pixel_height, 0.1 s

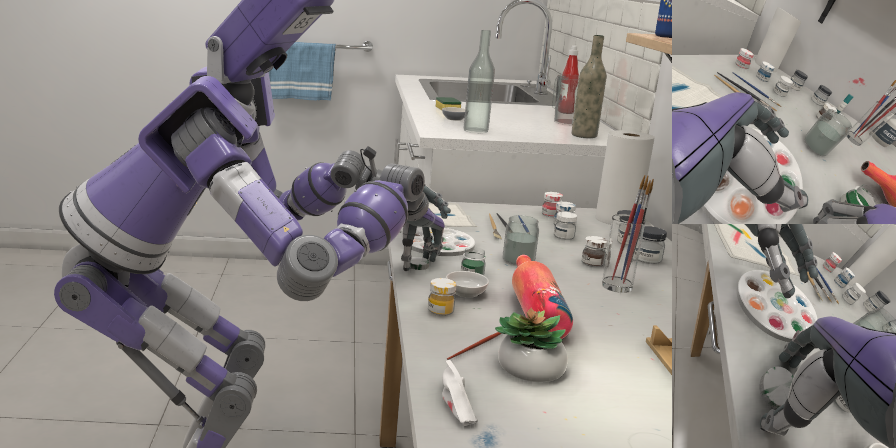R 204 597 1543, 0 100 0, 66 0 75, 68, tips 15 5 125, 23 88 126, 6 88 125, -10 40 66. L 241 533 1667, 55 47 -69, -78 0 -63, 69, tips 15 -5 125, 23 -89 126, 6 -89 125, -10 -40 66. Camera 612, 1 32 95, 100 -4 0

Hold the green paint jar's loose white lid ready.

R418259015500500500492t500503500i500496500m500495500r500500500 L430213079500500500501t500500500i500500500m500500500r500500499
